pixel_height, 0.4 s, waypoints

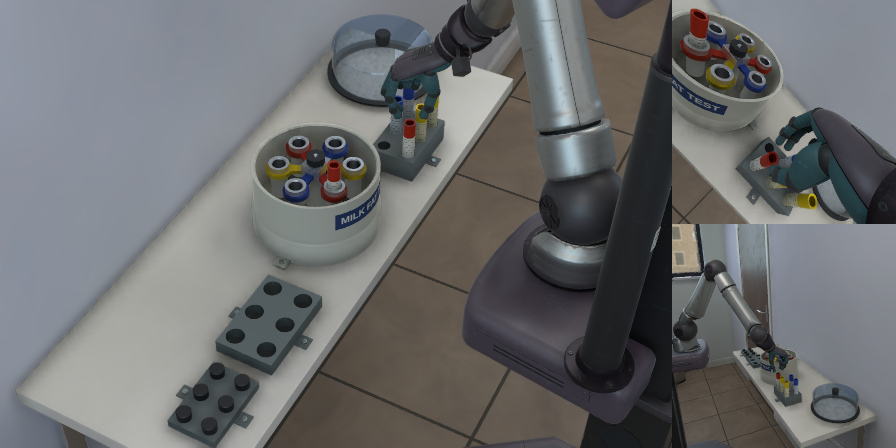R 126 1220 1501, 0 100 -1, -98 0 21, 28, tips 15 25 125, 24 68 125, 6 69 125, -10 40 66, -22 39 59. Base. Camera 1365, 0 71 71, 100 0 0

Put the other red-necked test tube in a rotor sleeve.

R409120123500500500501t500499500i500500500r500500500l501500499
